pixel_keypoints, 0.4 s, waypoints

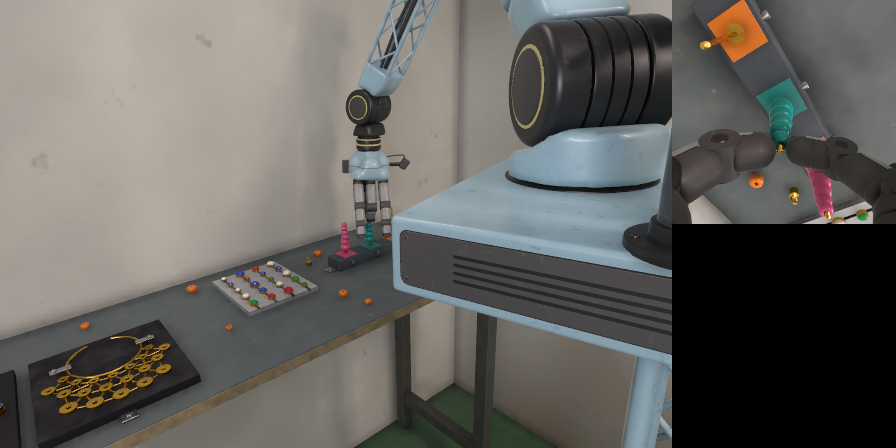R 83 -15 1147, 2 95 32, 6 32 -95, 7, tips 0 -18 158, 30 99 175, 0 12 160, -30 99 175. Base. Camera 457, -7 -95 -31

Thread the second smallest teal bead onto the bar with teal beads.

R531422501531488498532492504t500504498i500501500m500494497r500501500 B500500500
